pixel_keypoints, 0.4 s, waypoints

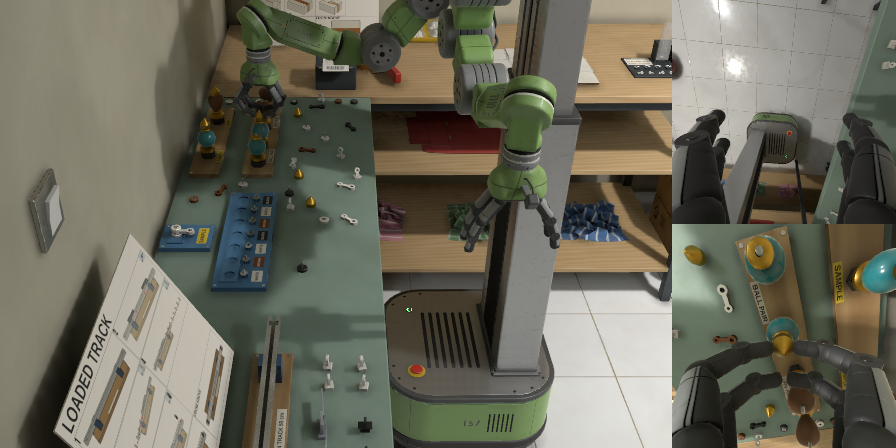R -189 -277 2069, 0 83 56, -98 -13 18, 18, tips 19 -17 130, 18 17 131, -18 10 129, -18 -10 129. L 301 23 1414, 0 83 56, -100 4 -5, 126, tips 18 74 147, 18 -74 147, -18 -74 147, -18 74 147. Base. Camera 1016, -1 -83 -56

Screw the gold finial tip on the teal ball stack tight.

R423271500434338500417335501t500495500i500505500m500506501r500494501 L680429500630520501713516500 B500501500
